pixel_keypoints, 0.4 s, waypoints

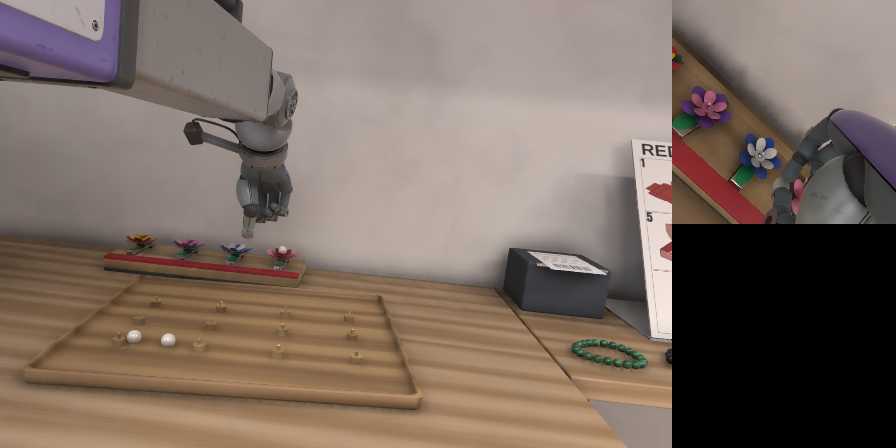R -128 22 789, -9 98 15, -5 -16 99, 0, tips 18 36 104, 19 57 103, 6 34 78, -8 29 72, -17 31 64. Base. Camera 225, 9 -98 -16

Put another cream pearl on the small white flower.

R406407541400525540404520544t500502498i500498499m500500500r500500499l501500500 B500500500
